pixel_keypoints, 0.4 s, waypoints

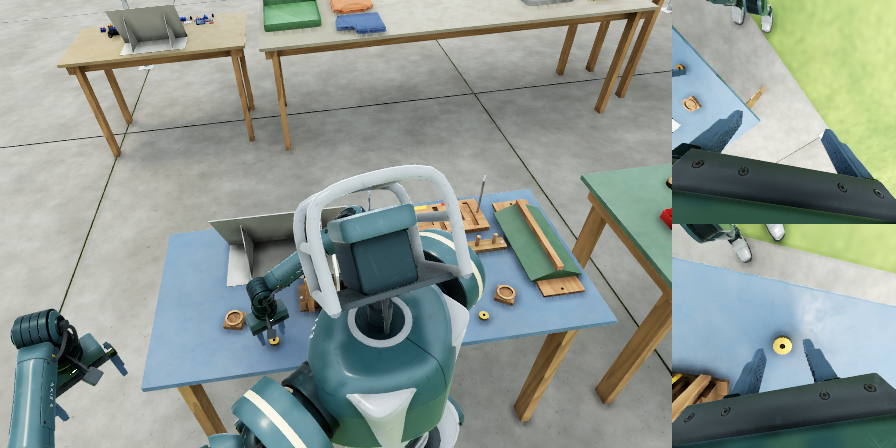R -186 325 1346, 5 72 70, -85 40 -34, 52. L -470 323 894, 5 72 69, -68 53 -50, 110. Base. Camera 1203, -5 -72 -69

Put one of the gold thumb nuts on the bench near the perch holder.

R432636518449662517428679518 L230699500 B500500500
